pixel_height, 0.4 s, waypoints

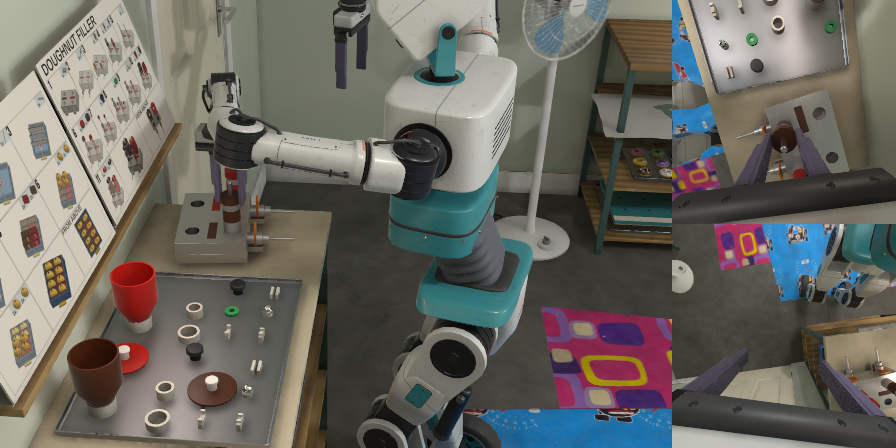R 44 830 2086, 0 100 0, -37 0 -93, 128. L -229 977 1725, 0 100 0, -99 0 14, 42. Base. Camera 1128, 0 52 85, 100 -1 0

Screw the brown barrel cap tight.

R351073297 L230195151500540500511 B500500500
